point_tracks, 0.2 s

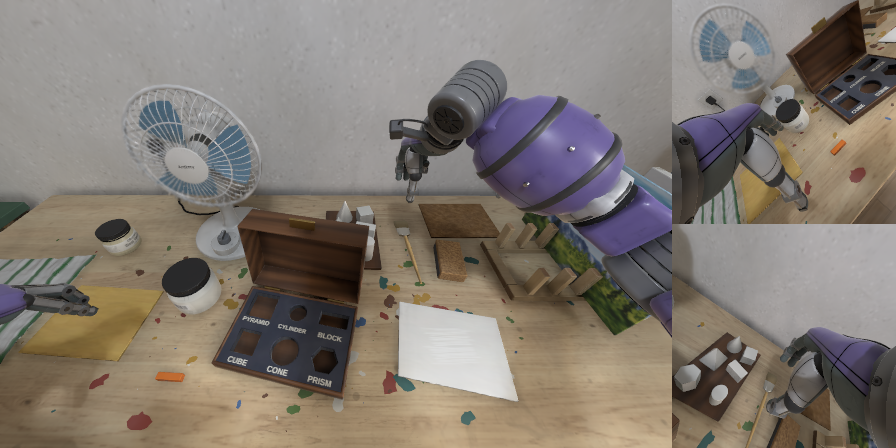R 147 -81 524, 0 73 68, 0 -68 73, 62, tips 15 9 125, 23 87 126, 6 87 125, -10 40 65. L -389 164 333, 0 73 68, -29 65 -70, 96, tips 15 12 123, 21 -106 124, 4 -106 125, -13 -107 122. Base. Head 0 43. Camera 672, 0 -73 -68
0: (418.7, 126.8, 0.443)
1: (410.1, 196.0, 0.494)
2: (401.9, 173.5, 0.555)
3: (0.015, 0.009, 0.125)
4: (0.023, 0.087, 0.126)
5: (0.006, 0.087, 0.125)
6: (-0.010, 0.040, 0.065)
10: (-55.0, 299.6, 0.251)
11: (-14.2, 396.6, 0.293)
12: (84.5, 307.9, 0.373)
13: (0.015, 0.012, 0.123)
14: (0.021, -0.106, 0.124)
15: (0.004, -0.106, 0.125)
16: (-0.013, -0.107, 0.122)
base: (0.000, 0.000, 0.000)
head: (0.001, 0.752)

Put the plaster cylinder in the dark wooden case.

0: (410.0, 124.9, 0.454)
1: (402.0, 191.7, 0.508)
2: (395.4, 171.5, 0.564)
3: (0.015, 0.012, 0.125)
4: (0.023, 0.083, 0.126)
5: (0.006, 0.082, 0.125)
6: (-0.011, 0.040, 0.066)
10: (-55.2, 299.8, 0.251)
11: (-14.2, 396.8, 0.292)
12: (84.4, 308.0, 0.373)
